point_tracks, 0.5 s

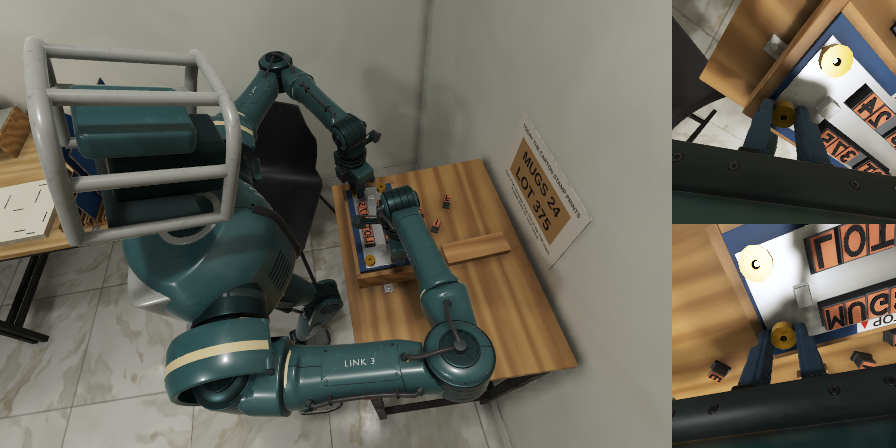R 149 72 848, 14 53 84, -4 -84 54, 24. L 57 -91 966, 13 53 84, 55 67 -51, 24. Base. Camera 856, -14 -53 -84
0: (397.9, 227.2, 0.747)
1: (399.0, 261.6, 0.836)
2: (396.5, 245.1, 0.860)
10: (351.8, 159.2, 0.866)
11: (360.7, 194.4, 0.955)
12: (351.4, 184.4, 0.977)
base: (0.000, 0.000, 0.000)

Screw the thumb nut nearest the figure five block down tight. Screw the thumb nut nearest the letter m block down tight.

0: (397.7, 226.8, 0.748)
1: (390.9, 256.1, 0.847)
2: (403.6, 249.2, 0.851)
10: (351.1, 158.9, 0.867)
11: (352.2, 193.8, 0.960)
12: (358.6, 184.4, 0.974)
